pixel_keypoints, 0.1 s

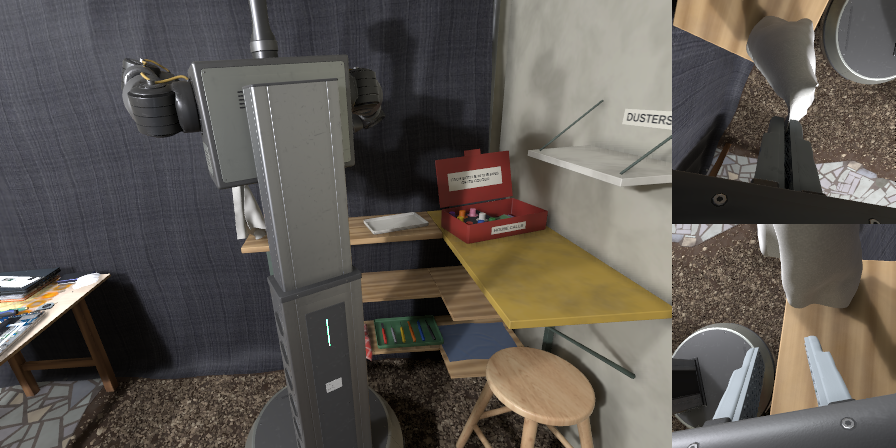R -205 -64 1348, -48 87 14, -32 -32 89, 36. L -385 -170 1302, 8 93 35, 20 33 -92, 3. Base. Camera 548, -8 -93 -36

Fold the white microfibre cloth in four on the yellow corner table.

R466432501450474497448468497 L391374490397423494398422486 B500500500
